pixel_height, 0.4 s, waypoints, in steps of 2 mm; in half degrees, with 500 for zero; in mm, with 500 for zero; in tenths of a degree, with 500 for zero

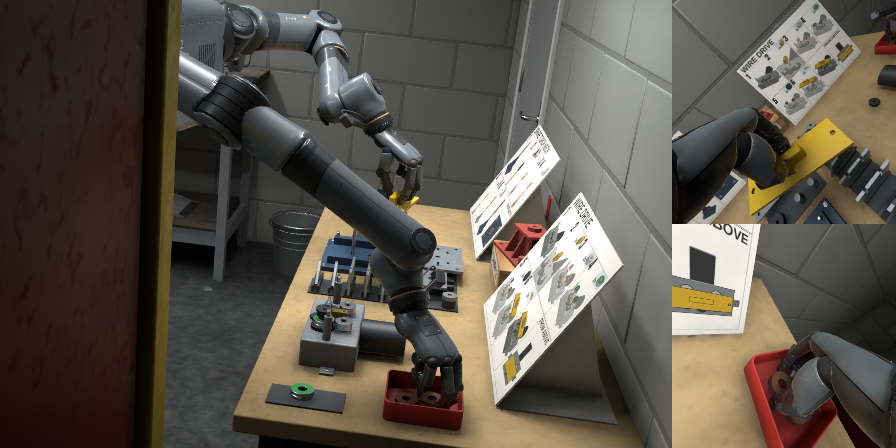R 217 664 1246, 2 100 -1, 54 -2 -84, 30, tips 16 22 123, 26 69 125, 6 68 124, -14 42 56. L 173 489 1763, 0 100 -1, -93 0 38, 7, tips 17 -34 123, 24 -57 125, 6 -57 125, -14 -43 56. Base. Camera 1534, 3 30 95, 100 -10 0

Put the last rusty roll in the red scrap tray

R431397434500500500510t500494501i501506500m500507500r500499502 L396195522501499500493t507461479i498523489m500519489r500500500 B500500500
